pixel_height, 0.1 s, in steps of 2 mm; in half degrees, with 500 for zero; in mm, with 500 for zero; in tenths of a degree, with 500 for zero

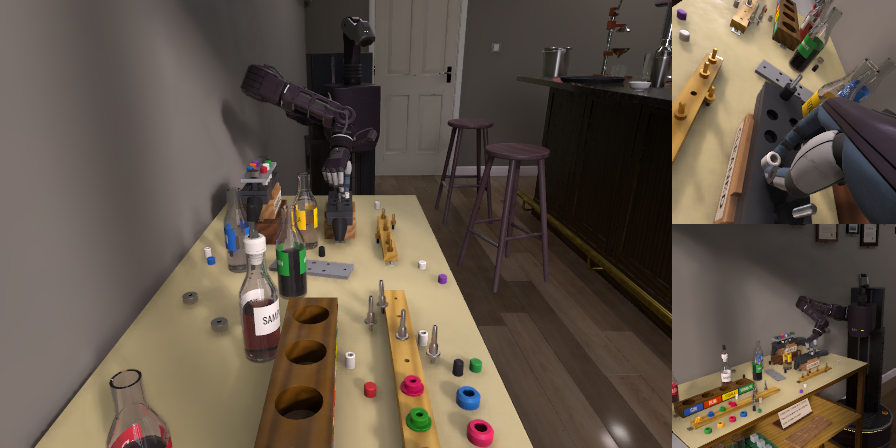R 17 349 1161, 12 99 -7, -37 -3 -93, 4, tips 13 27 104, 14 51 105, 5 38 53, -9 36 47, -19 35 43. Base. Camera 1245, 0 35 94, 100 1 0

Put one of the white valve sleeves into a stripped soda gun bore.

R343191449500500500507t500495500i501506500m500500502r500500500l501499501 B500500500
